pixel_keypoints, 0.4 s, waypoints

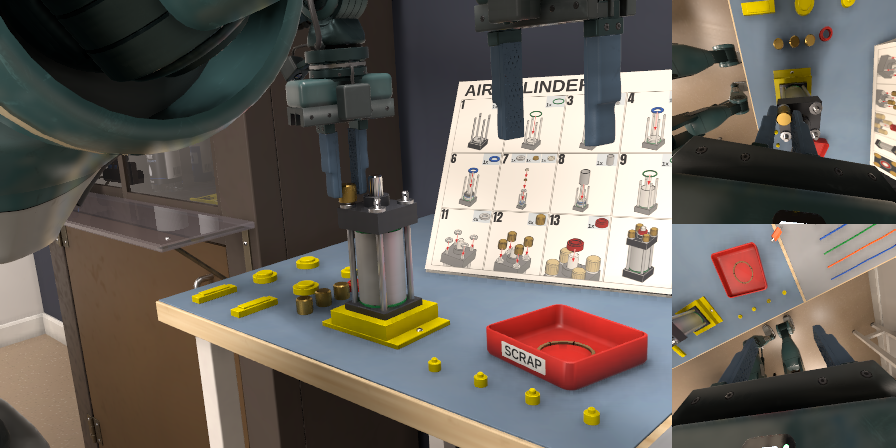R 162 -74 526, 9 97 23, 48 16 -86, 78. L 12 -45 804, 8 97 23, 90 -17 40, 20. Base. Camera 310, -8 -97 -22

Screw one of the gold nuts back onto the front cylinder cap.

R710119502 L501282501523441480497441520 B499500500
